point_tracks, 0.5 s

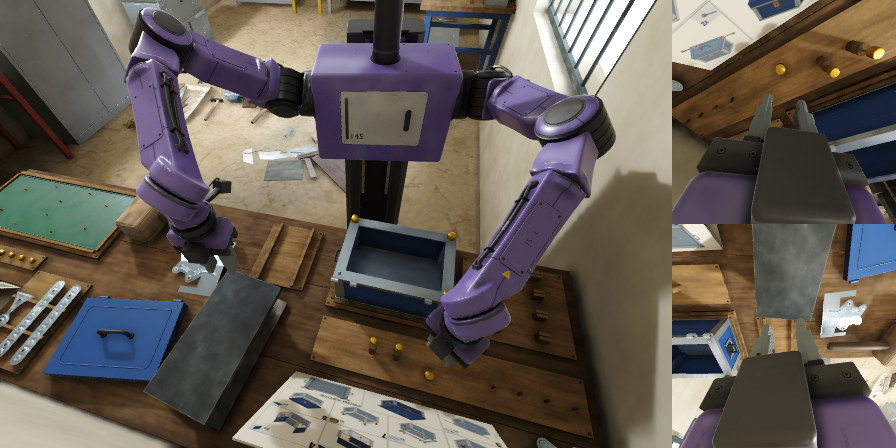R -222 80 616, 4 62 78, -99 -5 10, 33. L 210 249 623, 5 61 79, -61 -61 50, 33. Base. Camera 765, -4 -62 -78
0: (197.3, 226.2, 0.523)
1: (234.0, 264.9, 0.614)
2: (208.0, 263.1, 0.619)
10: (457.5, 328.1, 0.528)
11: (431.2, 338.6, 0.636)
12: (452.4, 360.5, 0.609)
base: (0.000, 0.000, 0.000)

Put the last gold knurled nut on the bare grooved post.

0: (197.4, 226.2, 0.522)
1: (234.1, 264.9, 0.614)
2: (208.1, 263.0, 0.619)
10: (449.3, 347.3, 0.564)
11: (426.2, 354.7, 0.672)
12: (445.0, 376.9, 0.644)
